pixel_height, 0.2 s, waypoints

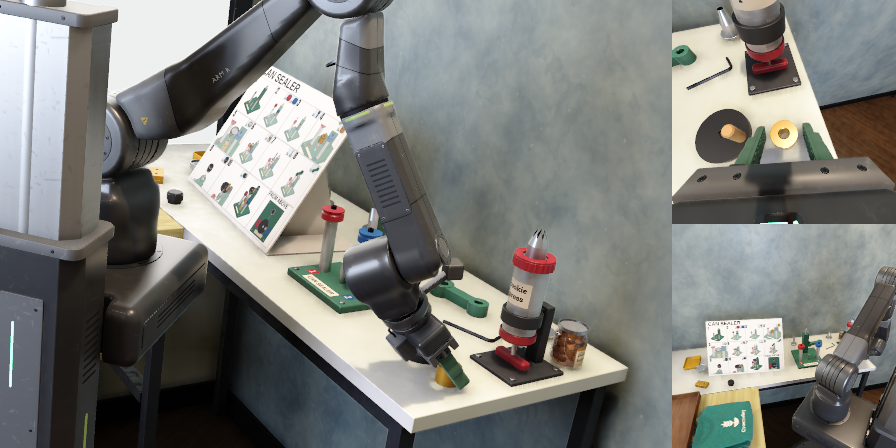R 255 622 1228, 61 74 29, 43 0 -90, 52. Base. Camera 642, 5 33 94, 99 -14 0

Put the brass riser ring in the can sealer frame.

R448369020500500500463 B500500500
